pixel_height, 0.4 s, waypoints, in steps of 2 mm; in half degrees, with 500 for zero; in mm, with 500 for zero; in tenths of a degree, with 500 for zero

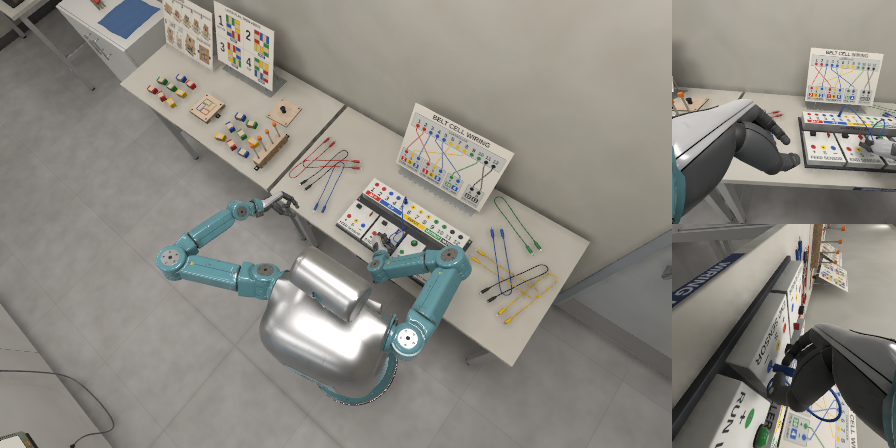R 29 1511 567, 61 66 44, -57 -3 82, 7, tips 19 30 106, 18 59 108, 6 45 62. L -336 1327 641, 67 71 -23, -33 0 -95, 9, tips 15 -29 125, 15 -64 126, 6 -44 75. Base. Camera 2387, -12 91 39, 99 13 0

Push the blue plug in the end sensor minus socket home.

R390238447504498491501t499501500i499503500m500499509 L293209530500500500499t500500500i500500500m500500500
